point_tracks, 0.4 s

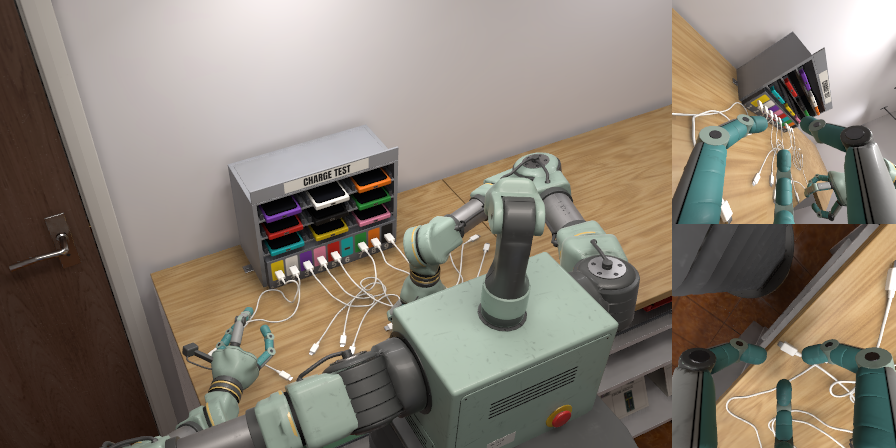R 181 218 1581, 3 75 66, -59 -52 62, 42, tips 0 -29 133, 26 15 133, -24 14 133. L -170 198 1477, 18 -64 74, -4 -76 -65, 44, tips 0 30 147, 26 -15 147, -26 -15 146. Base. Camera 1253, -3 -75 -66
0: (423.1, 286.9, 1.502)
1: (430.3, 335.4, 1.562)
2: (411.1, 317.7, 1.600)
3: (0.000, -0.029, 0.133)
4: (0.026, 0.015, 0.133)
5: (-0.024, 0.014, 0.133)
10: (231.6, 371.6, 1.388)
11: (247.0, 312.4, 1.456)
12: (250.7, 334.2, 1.498)
13: (0.000, 0.030, 0.147)
14: (0.026, -0.015, 0.147)
15: (-0.026, -0.015, 0.146)
base: (0.000, 0.000, 0.000)

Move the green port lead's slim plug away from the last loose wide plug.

0: (422.1, 300.4, 1.531)
1: (426.7, 345.8, 1.594)
2: (412.7, 331.8, 1.625)
3: (0.000, -0.022, 0.133)
4: (0.020, 0.012, 0.132)
5: (-0.018, 0.010, 0.133)
10: (231.8, 371.5, 1.388)
11: (247.2, 312.2, 1.456)
12: (250.8, 334.2, 1.498)
